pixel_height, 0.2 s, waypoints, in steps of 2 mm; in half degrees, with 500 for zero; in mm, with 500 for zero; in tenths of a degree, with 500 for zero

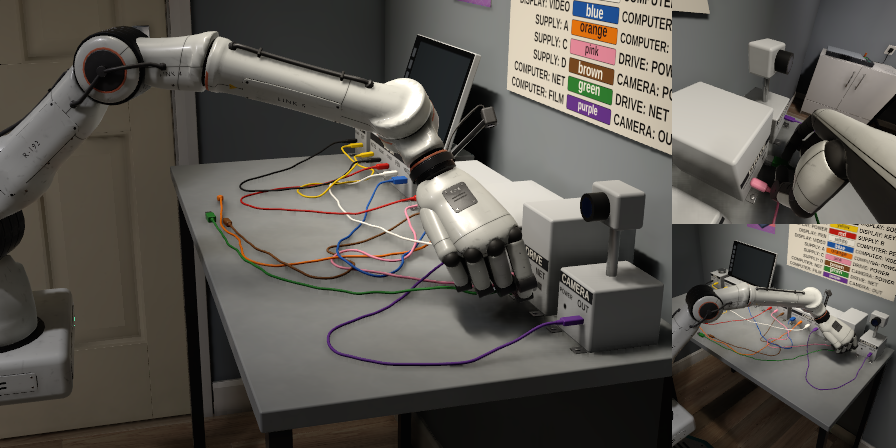R 238 498 1213, 36 92 15, 28 5 -96, 1, tips 26 51 154, 26 82 156, 9 64 88, -15 62 79, -31 59 72. Base. Camera 1327, 0 31 95, 100 1 0

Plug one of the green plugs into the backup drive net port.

R515294414500500500499t501508496i501492496m500500501r500500500l501500500 B500500500
